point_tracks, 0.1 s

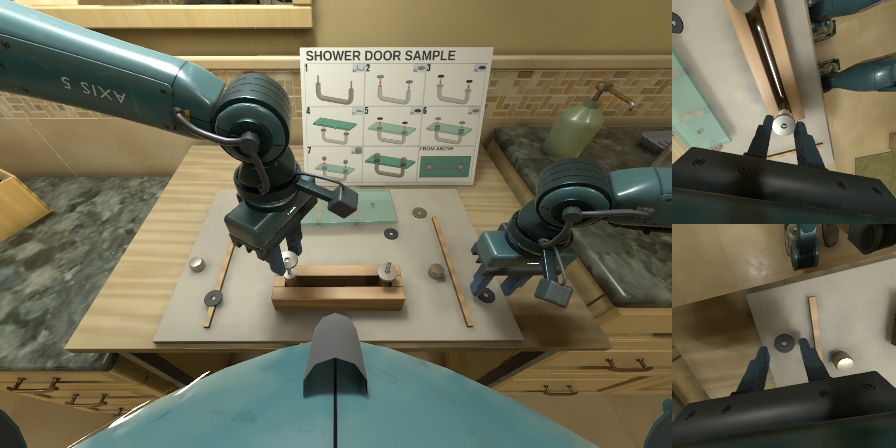R 261 106 459, 0 67 74, -100 1 0, 42. L -72 47 400, 0 67 74, -50 64 -58, 30. Base. Head 0 48. Camera 451, 0 -67 -74
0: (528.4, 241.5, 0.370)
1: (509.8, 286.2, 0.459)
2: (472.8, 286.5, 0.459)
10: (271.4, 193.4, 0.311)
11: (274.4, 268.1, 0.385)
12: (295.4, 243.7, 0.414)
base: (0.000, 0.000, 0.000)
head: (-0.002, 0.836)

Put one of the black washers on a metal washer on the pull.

0: (523.9, 248.0, 0.379)
1: (506.4, 290.5, 0.468)
2: (470.2, 290.9, 0.468)
10: (273.4, 204.8, 0.323)
11: (277.2, 274.0, 0.398)
12: (295.6, 252.0, 0.425)
